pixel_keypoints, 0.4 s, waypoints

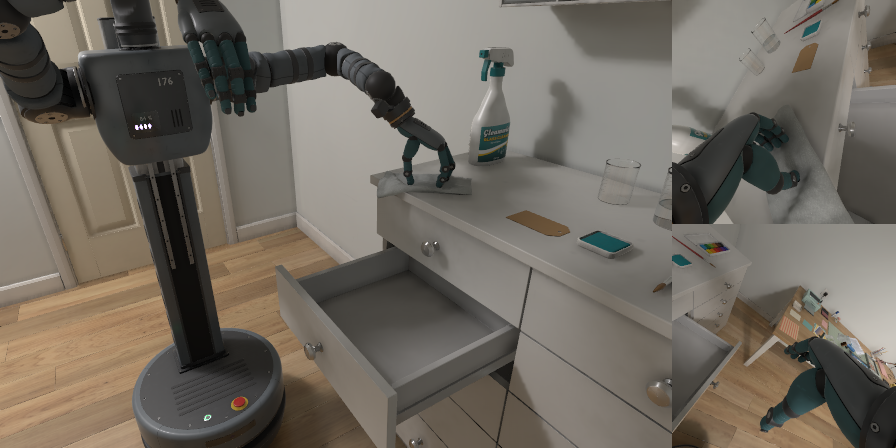R -146 -179 604, 3 90 44, 49 37 -79, 96, tips 15 -12 123, 21 106 124, 4 106 125, -13 107 122, -28 104 102. L 196 -97 933, 4 90 44, -96 -9 27, 46, tips 15 -16 125, 21 -78 125, 4 -77 125, -13 -78 122, -27 -80 109. Camera 1196, -3 -90 -44

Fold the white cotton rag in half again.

R384169500386303500410320500 L591353500574433499600435502t500494499i500504500m500504500r500506500l500505500
